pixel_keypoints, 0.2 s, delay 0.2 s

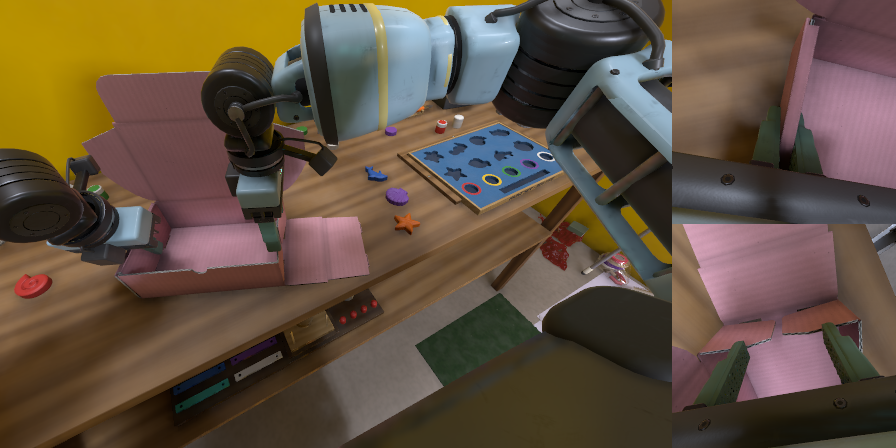R -98 1 443, -1 66 75, 9 75 -66, 71. L -317 40 469, -4 33 94, 100 -7 6, 9. Base. Head -24 48. Camera 407, 0 -67 -74

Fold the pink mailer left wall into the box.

R439380459451463442451500493 L263530506327534517306536515 B500500500
